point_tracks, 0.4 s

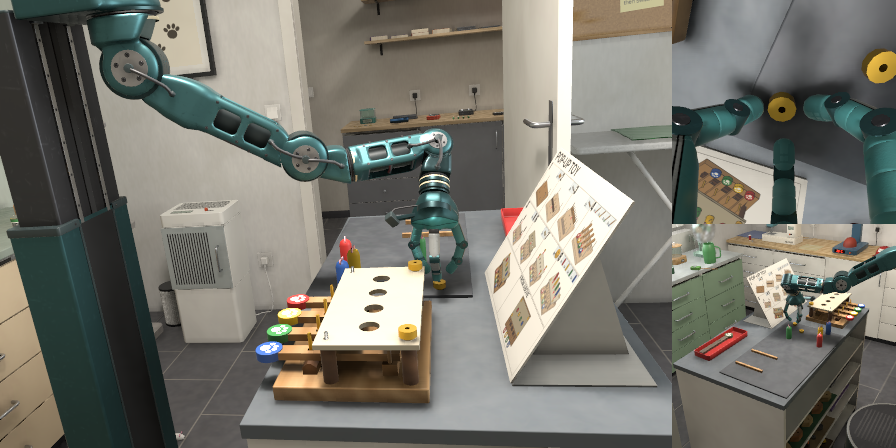R 205 90 1110, 10 95 28, 24 -30 92, 37, tips 0 -27 152, 23 13 153, -23 13 152. Base. Camera 466, -10 -96 -28
0: (433.9, 210.5, 1.076)
1: (435.8, 273.1, 1.083)
2: (437.7, 262.6, 1.136)
3: (0.000, -0.027, 0.152)
4: (0.023, 0.013, 0.153)
5: (-0.023, 0.013, 0.152)
base: (0.000, 0.000, 0.000)

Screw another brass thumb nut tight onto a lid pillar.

0: (435.0, 215.8, 1.078)
1: (436.9, 278.2, 1.086)
2: (438.8, 267.5, 1.138)
3: (0.000, -0.028, 0.152)
4: (0.023, 0.014, 0.153)
5: (-0.022, 0.013, 0.152)
